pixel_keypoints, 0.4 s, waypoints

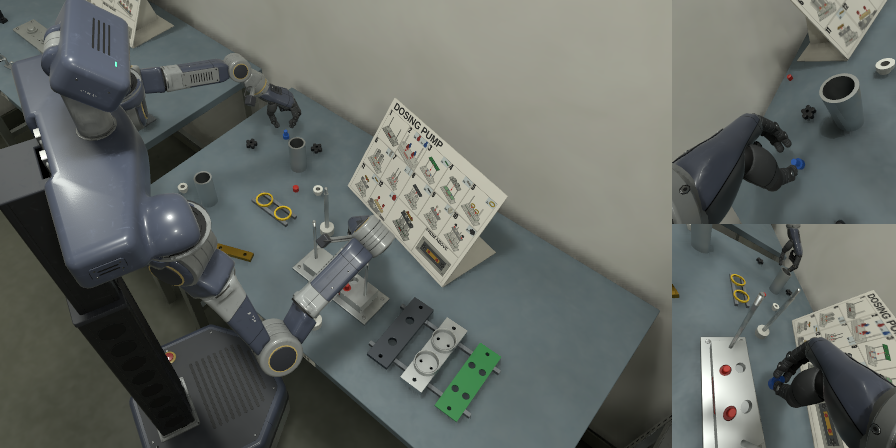R 52 62 1389, 1 60 80, -11 -79 60, 3, tips 16 38 124, 24 55 126, 7 57 125, -10 43 57, -22 42 52. L -159 -309 1738, 1 61 79, -99 12 -8, 28, tips 15 -26 125, 23 -68 126, 6 -69 126, -10 -40 66, -21 -39 60. Base. Camera 2123, 0 -61 -79

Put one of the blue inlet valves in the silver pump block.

R497492511498540512497532509t500508498i499498499m500495498r500500499l500500500 L444302500442349500454347500t500500500i500500500m500500500l500500500 B501500500
